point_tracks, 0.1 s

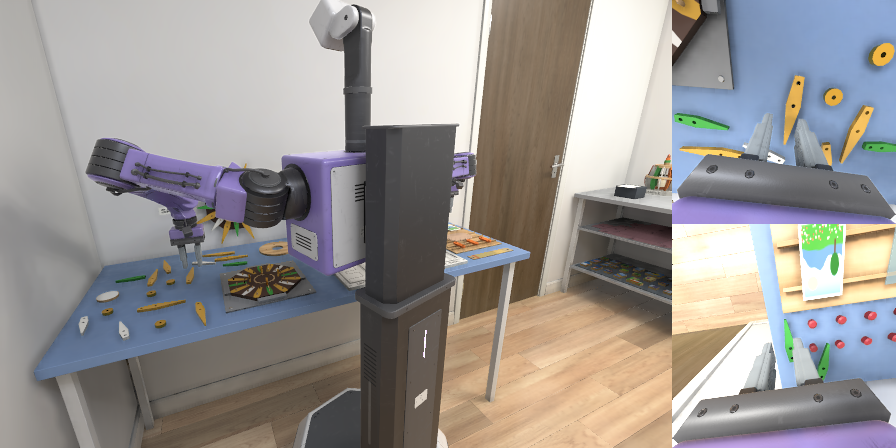R 522 -65 1509, 1 96 28, -90 13 -41, 27. L -465 126 1030, 3 95 30, -96 11 -27, 33. Base. Camera 455, -2 -96 -29
0: (447.0, 184.2, 1.476)
1: (448.7, 208.8, 1.519)
2: (441.1, 209.9, 1.500)
10: (185.4, 226.7, 0.995)
11: (182.7, 263.0, 1.023)
12: (200.3, 260.7, 1.037)
base: (0.000, 0.000, 0.000)

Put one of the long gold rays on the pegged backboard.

0: (447.8, 187.8, 1.482)
1: (449.5, 212.0, 1.527)
2: (441.9, 213.2, 1.508)
10: (185.3, 226.7, 0.995)
11: (182.7, 263.1, 1.023)
12: (200.3, 260.7, 1.037)
